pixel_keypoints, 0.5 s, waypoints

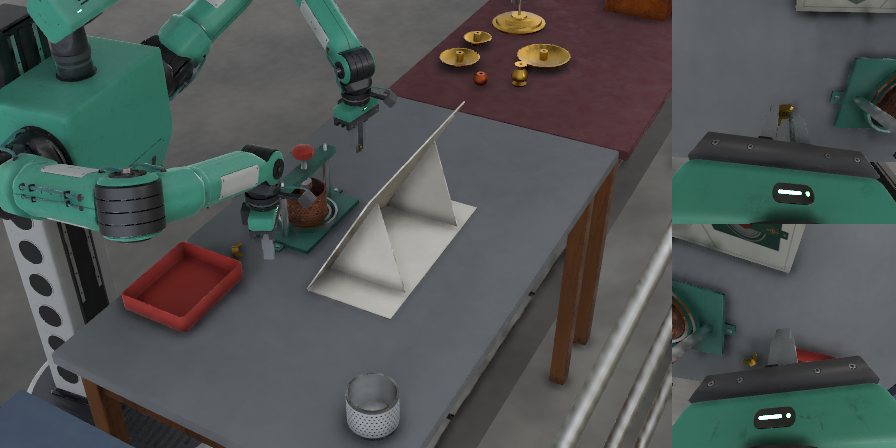R -135 57 1845, 4 81 59, -8 59 -80, 0. L 52 -187 2172, 4 81 59, -64 48 -60, 16. Camera 1212, -5 -80 -59

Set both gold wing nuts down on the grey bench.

R424460506429519515426545498 L519325505518393507523388503
